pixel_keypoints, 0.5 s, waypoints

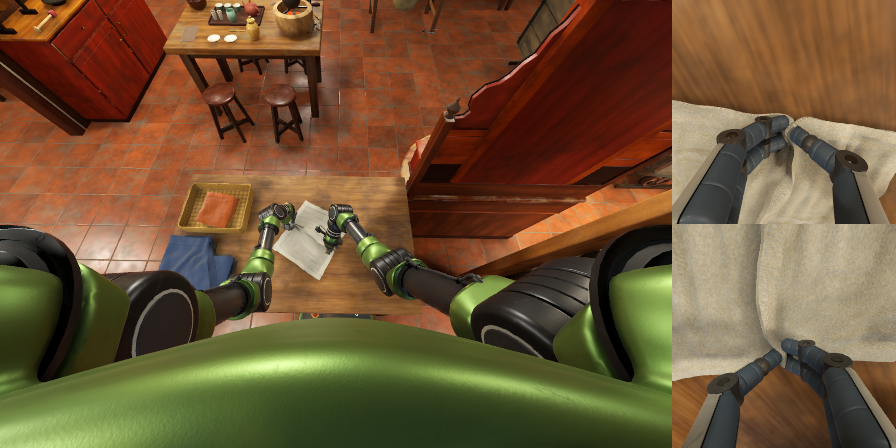R -14 105 1038, 1 40 92, 48 -81 34, 0, tips 0 -10 146, 12 6 147, -12 6 146. L -217 3 1085, -1 42 91, 43 -82 38, 0, tips 0 13 144, 12 -3 145, -12 -3 145. Base. Head 0 66. Camera 1810, 0 -41 -91

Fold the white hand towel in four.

R494517481495533484497528484t500535477i500474484m500475486 L449480482456495485454500485t500469481i500523486m500523486 B500500500 E501500
